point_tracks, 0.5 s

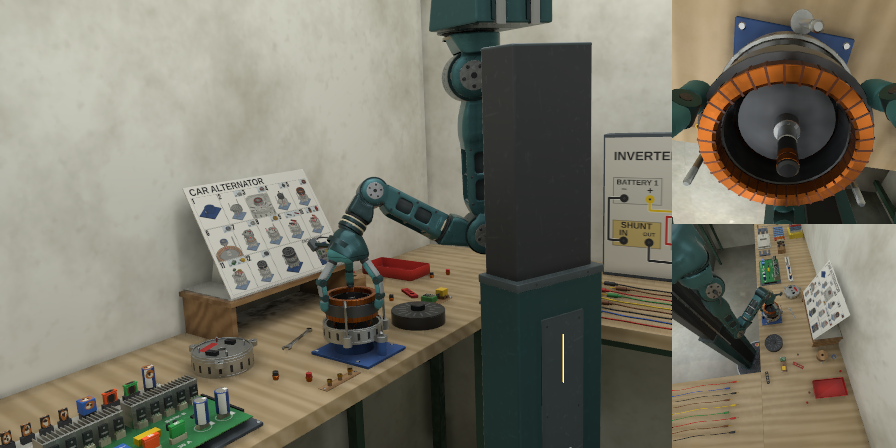R 33 168 1479, 6 98 17, 87 -14 47, 117, tips 0 -66 153, 59 34 153, -58 33 153. Base. Camera 552, -6 -98 -18
0: (346.7, 245.8, 1.458)
1: (323.0, 304.3, 1.447)
2: (375.7, 292.4, 1.512)
3: (0.000, -0.066, 0.153)
4: (0.059, 0.034, 0.153)
5: (-0.058, 0.033, 0.153)
base: (0.000, 0.000, 0.000)

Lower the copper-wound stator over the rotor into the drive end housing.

0: (347.8, 253.8, 1.461)
1: (326.9, 311.5, 1.453)
2: (373.9, 300.6, 1.511)
3: (0.000, -0.019, 0.145)
4: (-0.004, 0.000, 0.133)
5: (0.002, -0.001, 0.133)
base: (0.000, 0.000, 0.001)
